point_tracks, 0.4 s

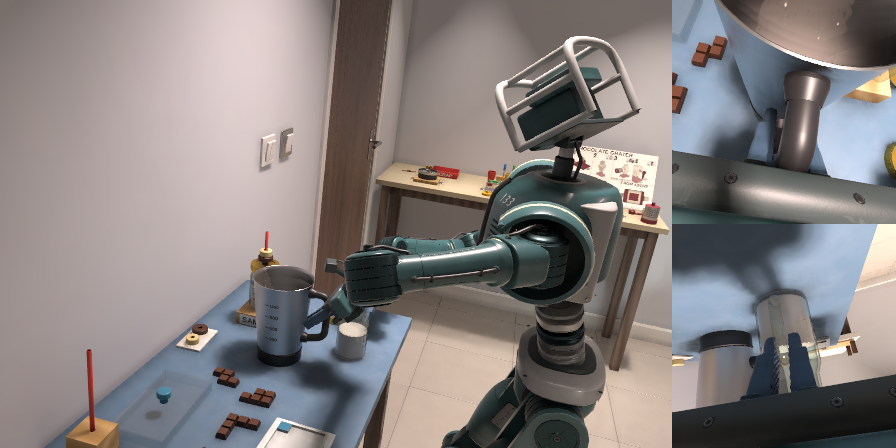R 63 228 1421, -40 79 -45, 89 23 -39, 11. L -55 216 1310, -74 53 41, 31 -28 91, 17. Base. Camera 745, 10 -94 -33
0: (379.1, 275.8, 1.476)
1: (355.1, 315.2, 1.427)
2: (366.7, 318.9, 1.415)
10: (350.9, 294.1, 1.260)
11: (313.2, 316.1, 1.327)
12: (307.6, 323.2, 1.293)
base: (0.000, 0.000, 0.000)

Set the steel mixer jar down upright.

0: (379.2, 275.8, 1.476)
1: (351.3, 313.9, 1.431)
2: (370.7, 320.2, 1.411)
10: (351.0, 294.5, 1.261)
11: (314.7, 314.4, 1.336)
12: (306.0, 325.4, 1.284)
